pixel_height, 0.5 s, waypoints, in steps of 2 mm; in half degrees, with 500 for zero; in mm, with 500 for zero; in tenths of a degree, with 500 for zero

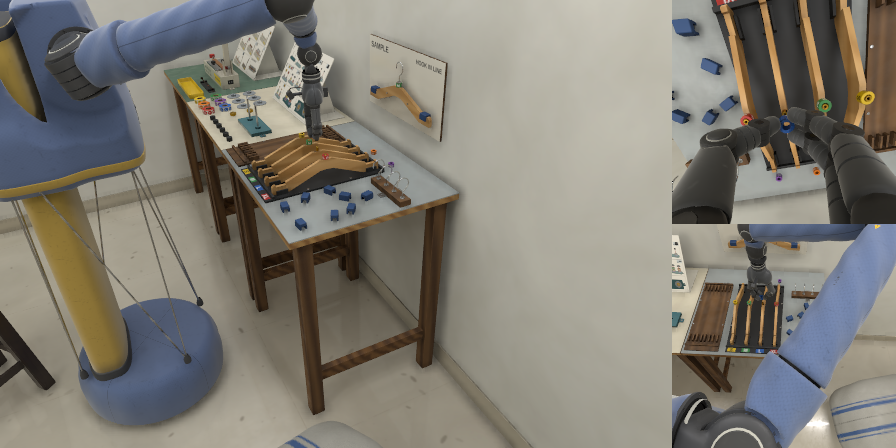R -94 670 1619, 1 100 1, -18 -1 98, 8, tips 0 -16 176, 15 13 177, -15 16 178. Base. Camera 1651, -2 54 84, 100 4 0

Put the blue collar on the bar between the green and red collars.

R315141473502500498492t500514494i500490496m500488495 B500500500
